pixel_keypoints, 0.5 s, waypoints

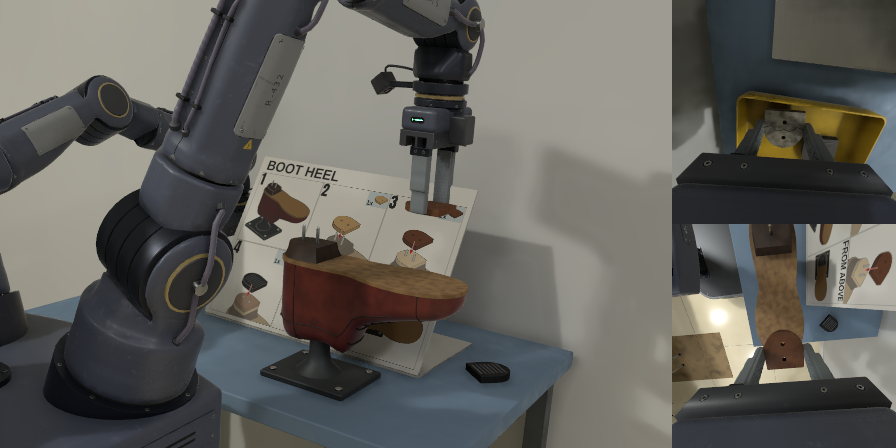R 122 -30 1065, -6 97 21, 54 -15 83, 55. L -209 87 1612, -6 98 21, -54 15 -83, 55. Base. Camera 470, 6 -98 -21

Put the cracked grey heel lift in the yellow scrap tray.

R601325500582468505603460495 L395485502379581499406569505 B500500500
